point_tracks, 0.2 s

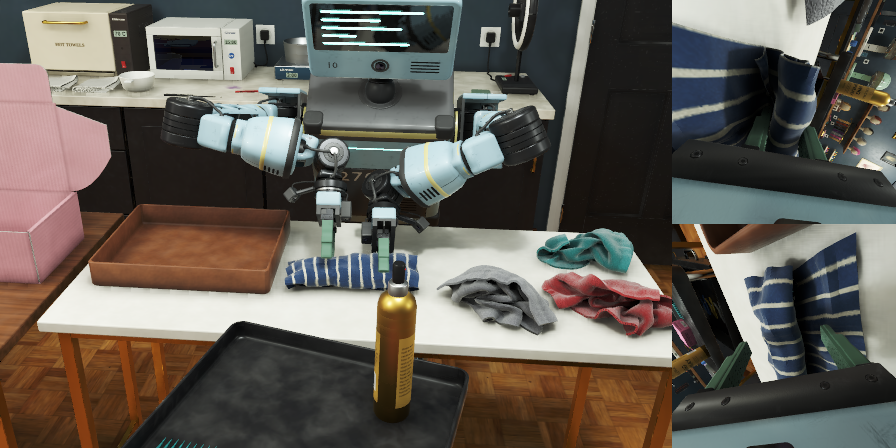R -16 66 1326, -3 98 -22, 3 22 97, 92. L 93 96 1306, -4 81 -59, -2 -59 -81, 32. Base. Camera 1477, 1 -90 -43
0: (328.9, 197.9, 1.352)
1: (325.5, 250.7, 1.271)
2: (328.0, 260.3, 1.381)
10: (382.2, 222.4, 1.376)
11: (382.8, 264.5, 1.285)
12: (381.8, 278.3, 1.327)
base: (0.000, 0.000, 0.000)

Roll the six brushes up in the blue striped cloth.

0: (328.1, 197.7, 1.331)
1: (324.9, 257.1, 1.266)
2: (328.0, 257.7, 1.381)
10: (382.3, 222.5, 1.376)
11: (382.9, 264.7, 1.285)
12: (381.9, 278.2, 1.326)
